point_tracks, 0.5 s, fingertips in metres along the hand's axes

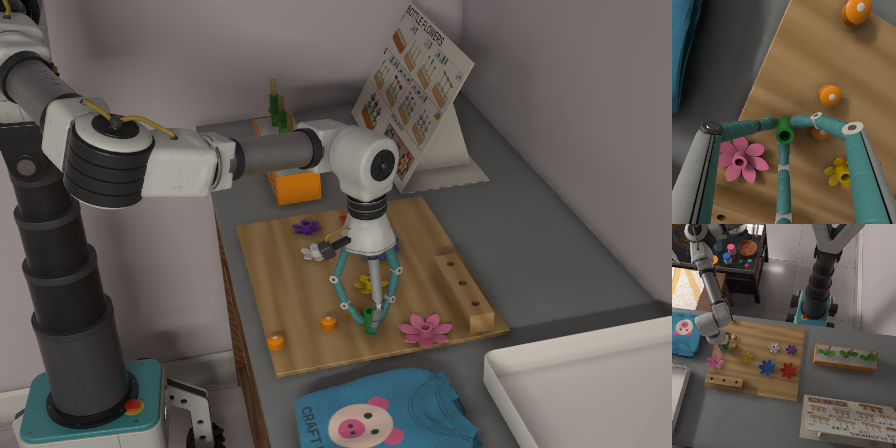R 56 154 1443, 5 86 52, -18 -50 85, 18, tips 0 -14 200, 14 8 199, -13 8 200. Base. Camera 1709, -5 -86 -52
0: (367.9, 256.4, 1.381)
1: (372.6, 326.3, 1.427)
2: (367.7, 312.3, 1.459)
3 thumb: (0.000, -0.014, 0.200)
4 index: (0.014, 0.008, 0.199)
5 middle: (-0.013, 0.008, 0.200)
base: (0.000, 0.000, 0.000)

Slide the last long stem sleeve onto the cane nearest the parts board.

0: (362.4, 230.2, 1.383)
1: (366.3, 297.7, 1.436)
2: (363.7, 290.4, 1.454)
3 thumb: (0.000, -0.006, 0.197)
4 index: (0.003, 0.002, 0.195)
5 middle: (-0.001, 0.001, 0.195)
